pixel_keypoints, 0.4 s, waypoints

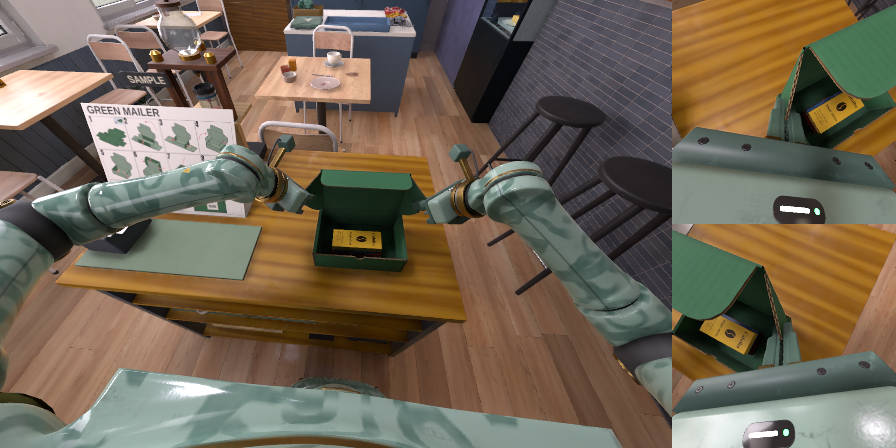R 196 -46 529, -32 0 95, 84 -46 28, 2. L -66 -66 544, 43 6 90, 72 59 -38, 2. Base. Head 6 53. Camera 1347, 0 -61 -80

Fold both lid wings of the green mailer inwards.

R605457505571465517577463509 L453442494479456513474453505
